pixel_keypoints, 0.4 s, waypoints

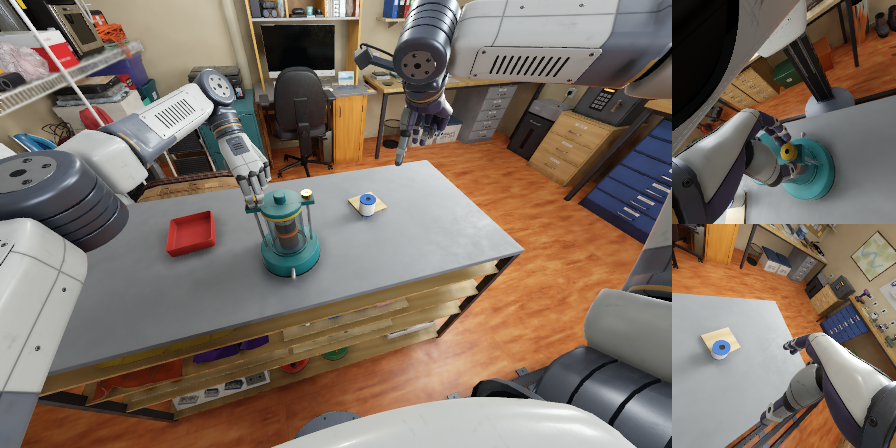R 163 -165 495, 0 71 71, 57 -58 58, 96, tips 15 -12 123, 24 105 124, 6 106 125, -10 40 66, -21 39 60. L -204 -63 534, 0 71 70, -62 -55 56, 32, tips 15 -23 124, 24 -71 126, 6 -70 125, -10 -40 66, -21 -39 59. Base. Camera 568, 0 -70 -71

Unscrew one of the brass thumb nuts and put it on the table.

R587295500562403500582373500t500500500i500500500m500500500r500500501l500500500 L398388499410450504419468496t500501500i500499500m500500500r500500499l500500500 B500500500
